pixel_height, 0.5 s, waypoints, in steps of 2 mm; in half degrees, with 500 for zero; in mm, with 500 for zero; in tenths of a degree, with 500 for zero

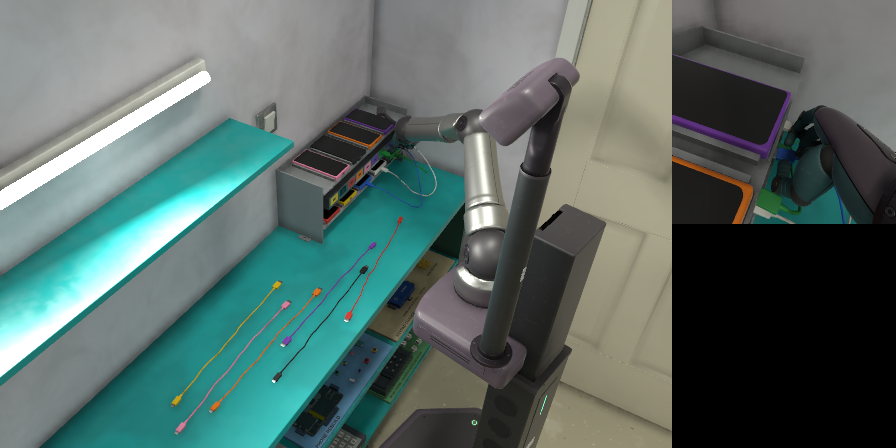R 206 1241 1882, -34 90 28, 55 -6 84, 9, tips 16 32 105, 18 66 108, 7 45 69, -10 41 60, -22 40 54. Base. Camera 2165, 1 64 77, 100 -1 0

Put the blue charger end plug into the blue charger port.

R398151458495502504492t501504502i500494501m500499506r500498506l501499505 B500500501
